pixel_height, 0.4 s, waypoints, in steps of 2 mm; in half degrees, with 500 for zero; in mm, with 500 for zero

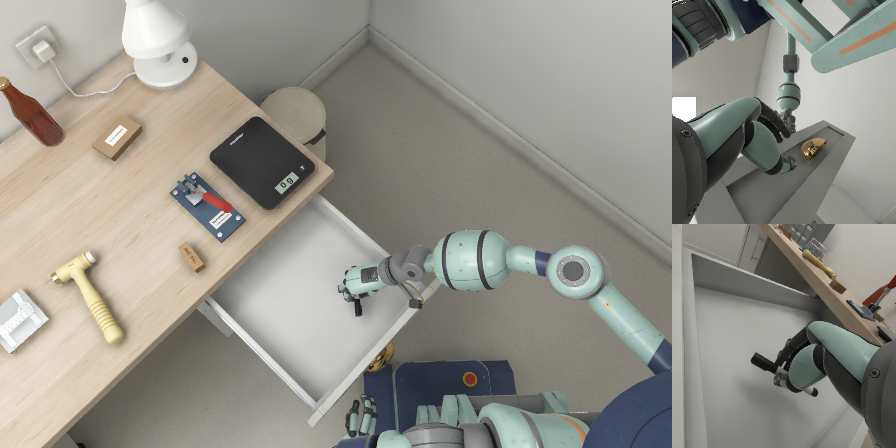R 63 1261 314, -9 100 -2, -99 -9 -5, 9, tips 15 34 125, 24 57 125, 7 58 125, -10 43 56. L 71 1265 63, 12 25 96, -46 87 -17, 31, tips 15 -24 124, 24 -70 126, 6 -70 125, -10 -40 66. Camera 2031, 1 93 37, 100 -1 0

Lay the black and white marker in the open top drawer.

R355296374501500497491t503518494i498489496m499493497r500500500 L359398368492504506501t500500500i500499500m500499500r500500500
